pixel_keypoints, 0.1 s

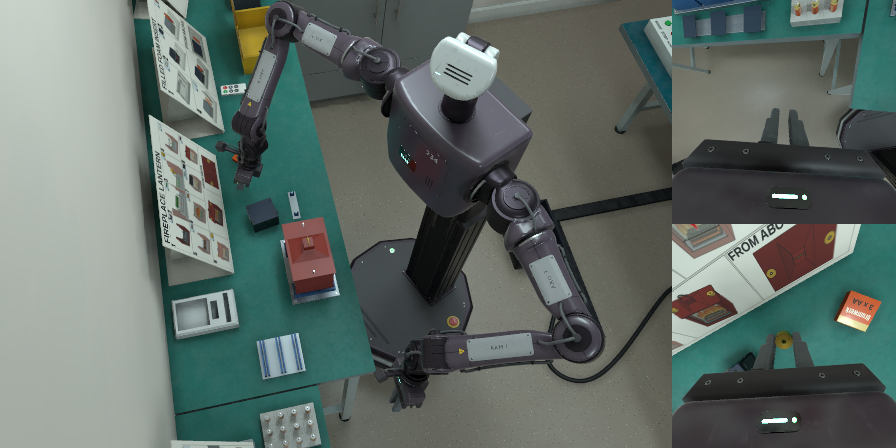R -289 -128 1944, -28 44 85, 18 -85 49, 24. L 147 442 1564, -24 71 67, -19 -71 68, 13. Base. Camera 1748, 2 -45 -89

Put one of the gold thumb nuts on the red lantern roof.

R423411487413447489413439482 L574727500557757500560776500 B500500500
